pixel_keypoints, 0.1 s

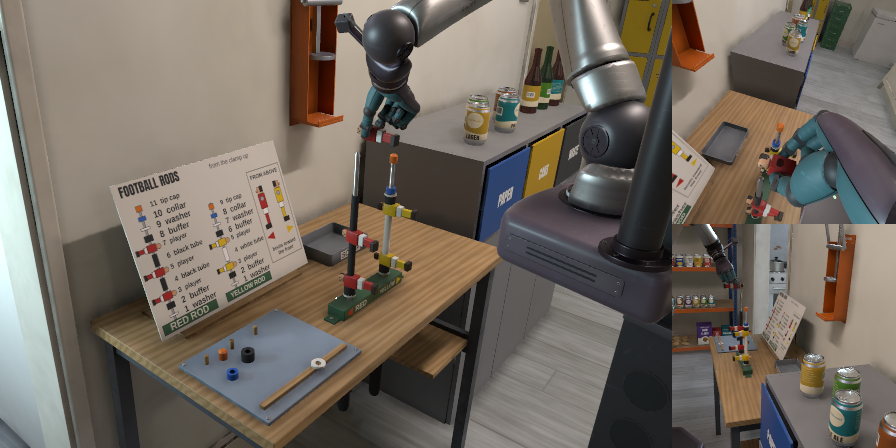R 65 -171 1061, -37 69 62, 65 -28 70, 6, tips 15 32 124, 16 60 125, 6 45 63, -10 43 56, -22 42 51. Base. Camera 652, 4 -91 -41

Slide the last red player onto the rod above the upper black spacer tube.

R562276502530361503537358500t502516495i502485495m500500500r500500500l501500500
